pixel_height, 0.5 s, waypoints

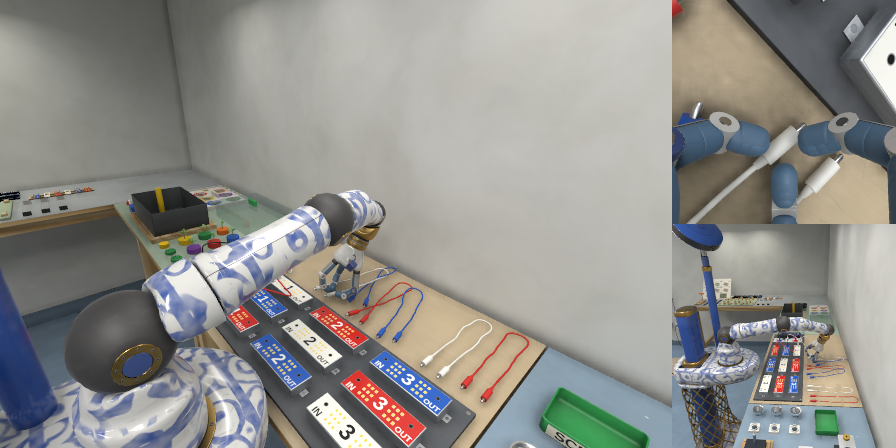R -5 524 779, -43 88 -22, -79 -25 57, 21, tips 0 -19 133, 16 9 133, -16 10 133. Base. Camera 538, 1 37 93, 100 -1 0

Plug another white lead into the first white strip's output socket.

R331293010500500500499t500500500i500500500m499500500 B500500500
